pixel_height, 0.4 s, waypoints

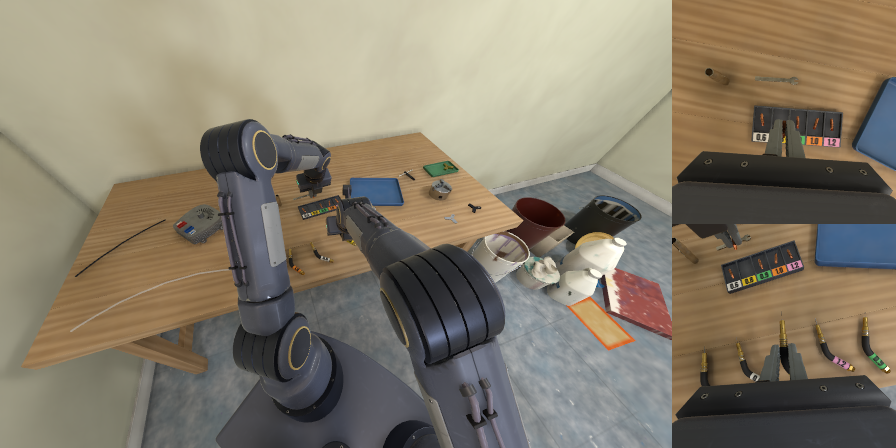R 19 568 463, -11 87 47, 98 3 17, 12. L -88 570 646, -13 93 34, 93 0 38, 5. Camera 656, 0 76 65, 100 0 0

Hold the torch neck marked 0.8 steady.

R372227148507470534488 L337189167529495492495
